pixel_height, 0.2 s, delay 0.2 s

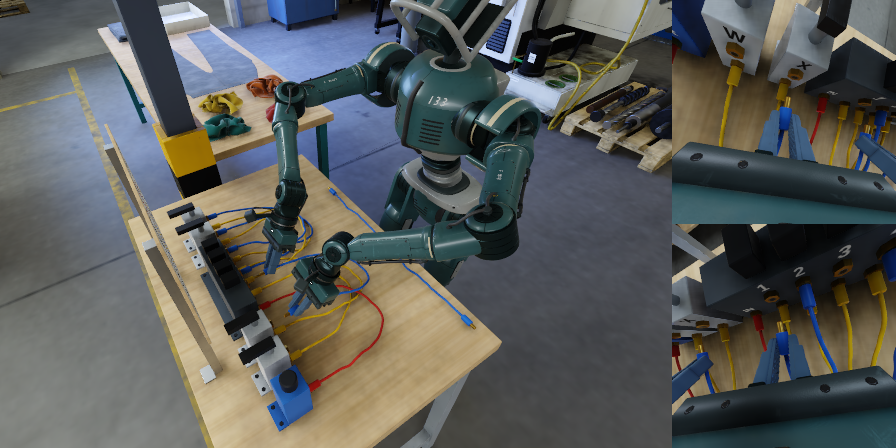R -192 776 633, -32 85 -41, -50 22 84, 14. L -113 777 508, -51 85 -14, -57 -22 79, 14. Base. Camera 870, -2 70 71, 100 2 0

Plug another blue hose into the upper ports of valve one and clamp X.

R263272087499496499486 L288312086500505500486 B500500500
